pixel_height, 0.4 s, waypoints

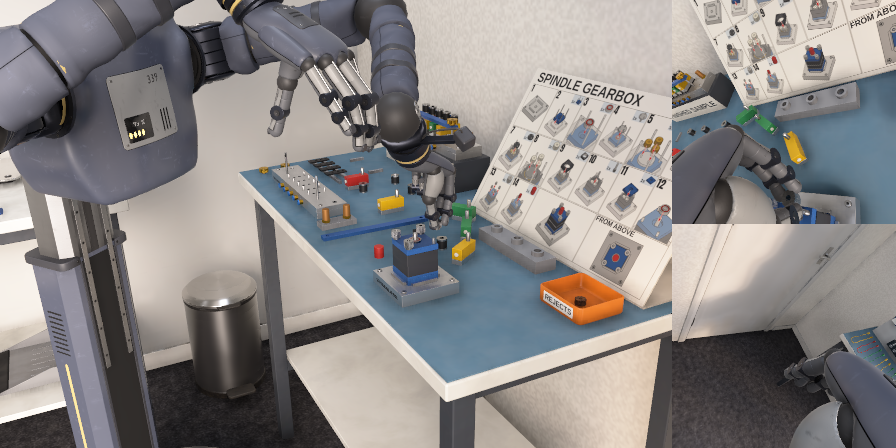R -26 192 729, 0 100 0, 87 0 -49, 96, tips 15 -12 123, 21 106 124, 4 106 125, -13 107 122, -28 104 102. L 145 445 1079, 0 100 0, -56 0 -83, 7, tips 15 -34 124, 24 -55 126, 6 -56 125, -10 -43 56, -22 -42 51. Base. Camera 575, -2 38 92, 100 5 0

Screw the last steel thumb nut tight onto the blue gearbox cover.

R321129383 L433222124501490501493t500493497i499505498m500503498r500501500l500500500 B500500500
